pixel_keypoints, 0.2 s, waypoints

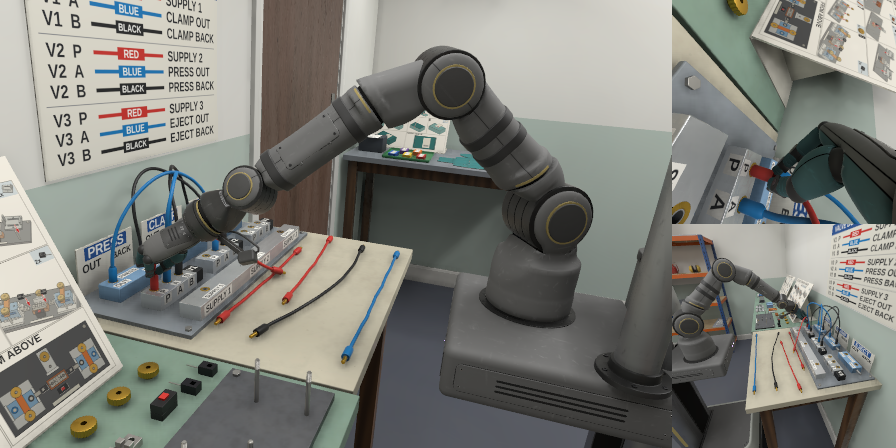R -288 76 780, -46 53 71, -79 13 -60, 0, tips 11 31 105, 13 46 106, 6 37 57. Base. Camera 402, 7 -95 -31

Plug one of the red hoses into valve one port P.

R335517505326574505314577505t503509497i502489497 B500500500
